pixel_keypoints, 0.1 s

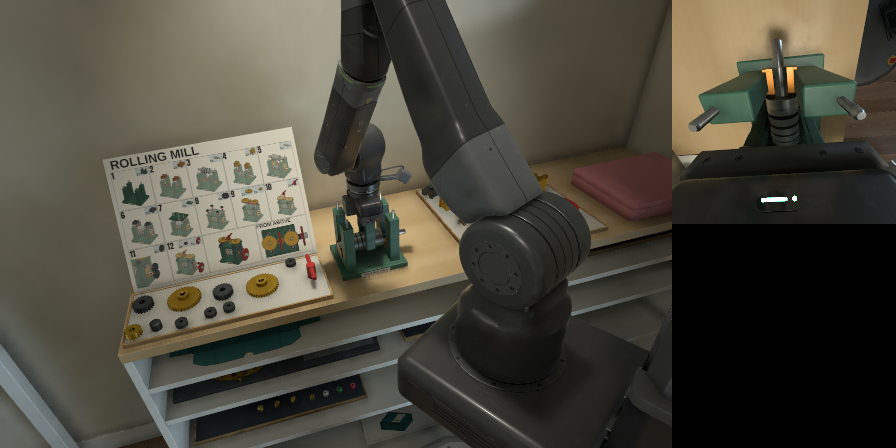R 69 32 975, 9 83 56, 25 52 -82, 39. Camera 629, -9 -83 -55

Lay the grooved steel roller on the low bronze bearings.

R527450501525507505535533495
